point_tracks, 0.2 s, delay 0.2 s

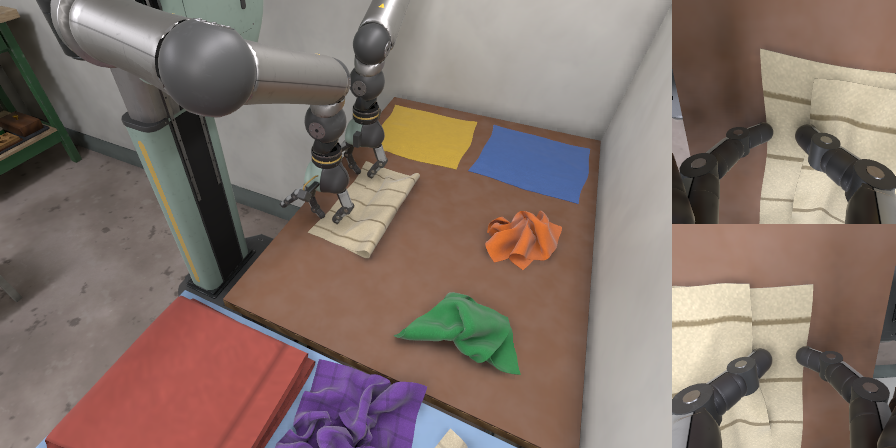R -16 -21 892, 1 72 70, -89 -31 33, 18, tips 0 -19 145, 23 103 129, 0 17 146, -23 99 133. L 71 -136 1009, 3 71 70, 89 30 -34, 17, tips 0 18 145, 23 -99 132, 0 -16 146, -23 -103 129. Base. Camera 1429, -2 -71 -70
0: (326.2, 170.3, 0.808)
1: (335.3, 216.2, 0.886)
2: (320.1, 211.1, 0.898)
3: (0.000, -0.019, 0.145)
4: (0.023, 0.103, 0.129)
5: (0.000, 0.017, 0.146)
6: (-0.023, 0.099, 0.133)
10: (364.3, 127.5, 0.925)
11: (369.9, 171.1, 1.003)
12: (356.5, 167.4, 1.015)
13: (0.000, 0.018, 0.145)
14: (0.023, -0.099, 0.132)
15: (0.000, -0.016, 0.146)
16: (-0.023, -0.103, 0.129)
base: (0.000, 0.000, 0.000)

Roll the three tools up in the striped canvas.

0: (325.9, 172.0, 0.811)
1: (335.1, 217.6, 0.889)
2: (319.8, 212.5, 0.901)
5: (0.000, 0.018, 0.146)
6: (-0.023, 0.102, 0.129)
10: (364.2, 129.2, 0.928)
11: (369.8, 172.5, 1.006)
12: (356.3, 168.8, 1.019)
14: (0.023, -0.103, 0.129)
15: (0.000, -0.017, 0.146)
